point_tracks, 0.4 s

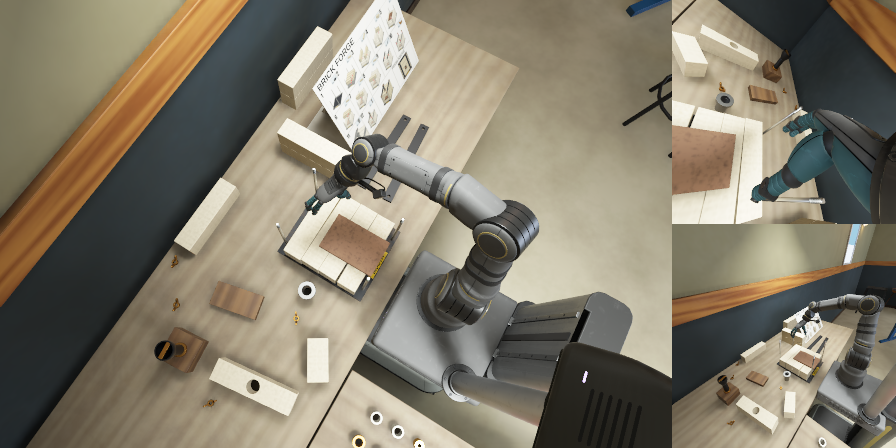R -14 -50 1049, 3 27 96, -92 38 -8, 81, tips 13 -8 104, 18 86 105, 4 90 105. Base. Camera 1243, 0 -27 -96
0: (327.0, 185.4, 0.934)
1: (348.1, 195.2, 1.053)
2: (310.8, 210.3, 1.045)
3: (0.013, -0.008, 0.104)
4: (0.018, 0.086, 0.105)
5: (0.004, 0.090, 0.105)
base: (0.000, 0.000, 0.000)

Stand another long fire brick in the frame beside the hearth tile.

0: (307.5, 160.8, 0.891)
1: (334.2, 179.4, 1.005)
2: (292.4, 182.2, 1.009)
3: (0.013, -0.011, 0.103)
4: (0.018, 0.089, 0.105)
5: (0.004, 0.090, 0.106)
